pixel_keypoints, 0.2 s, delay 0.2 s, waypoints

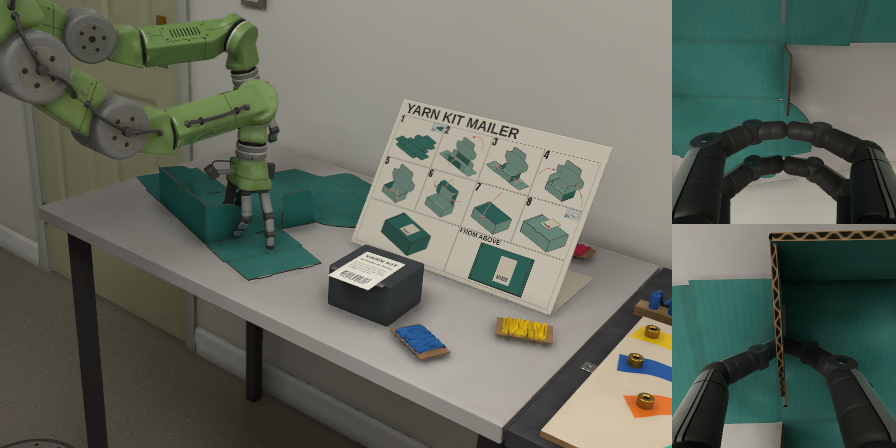R -182 11 1531, -14 93 35, -54 -37 76, 0, tips 19 -8 144, 18 6 146, -18 73 147, -18 -76 145. L -171 -181 1762, 15 85 51, -54 -36 76, 0, tips 18 8 130, 18 -5 130, -18 -6 130, -18 7 129. Base. Camera 642, 5 -92 -40

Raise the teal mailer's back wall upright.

R413433504408521502404516502t500515495i500494499m500500500r500503502 L424317512436385514440388514t500499499i500502498m500503499r500498499 B500500500
